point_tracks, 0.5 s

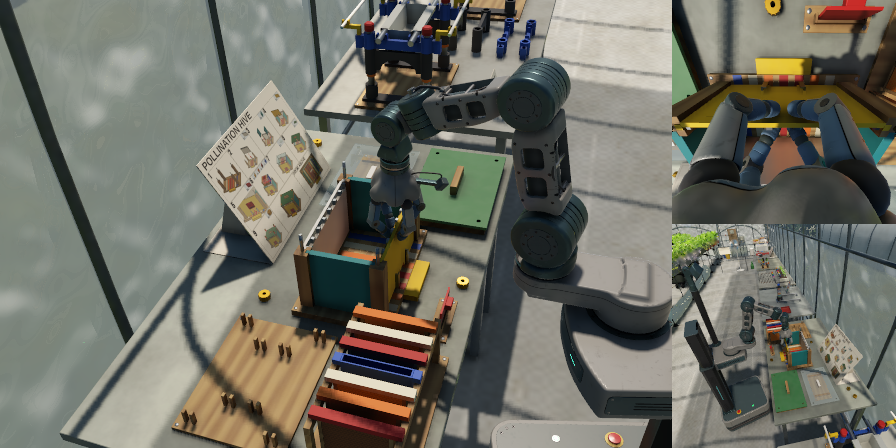R 131 10 1455, 7 78 62, -90 32 -30, 20, tips 0 -20 156, 20 0 157, 0 19 157, -19 0 157. Base. Camera 1061, -7 -78 -62
0: (394.3, 182.4, 1.380)
1: (403.3, 224.5, 1.461)
2: (387.3, 230.5, 1.449)
3: (0.000, -0.020, 0.156)
4: (0.020, 0.000, 0.157)
5: (0.000, 0.019, 0.157)
6: (-0.019, 0.000, 0.157)
base: (0.000, 0.000, 0.000)

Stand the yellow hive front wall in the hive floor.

0: (394.5, 183.5, 1.381)
1: (408.3, 223.7, 1.465)
2: (382.7, 233.3, 1.446)
3: (0.000, -0.030, 0.157)
4: (0.031, 0.000, 0.157)
5: (0.000, 0.032, 0.157)
6: (-0.031, 0.000, 0.157)
